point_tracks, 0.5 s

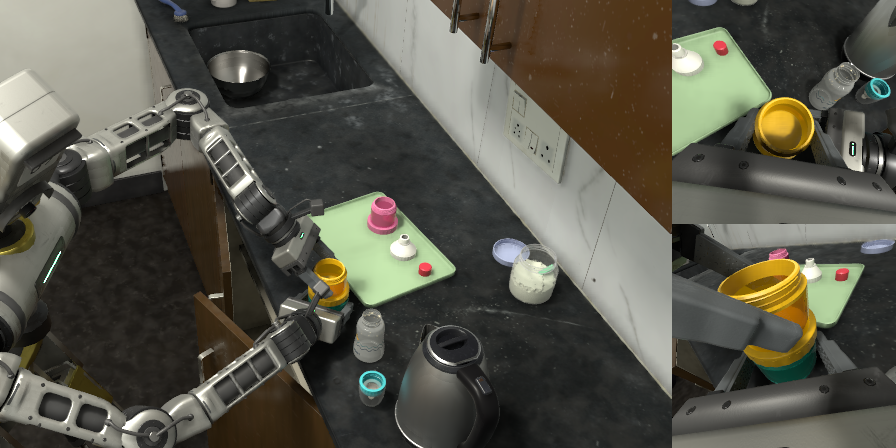R -17 153 1648, 31 -25 92, 93 26 -25, 78. L -10 103 1609, 65 68 34, -25 62 -74, 67. Base. Camera 1207, 4 -76 -65
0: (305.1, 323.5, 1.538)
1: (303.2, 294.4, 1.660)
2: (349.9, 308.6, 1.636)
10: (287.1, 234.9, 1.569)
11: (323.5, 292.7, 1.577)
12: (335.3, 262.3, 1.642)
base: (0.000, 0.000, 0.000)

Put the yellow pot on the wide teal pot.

0: (304.9, 323.4, 1.538)
1: (305.1, 294.9, 1.659)
2: (347.5, 307.9, 1.637)
10: (287.0, 236.5, 1.570)
11: (322.4, 296.8, 1.574)
12: (336.0, 261.4, 1.649)
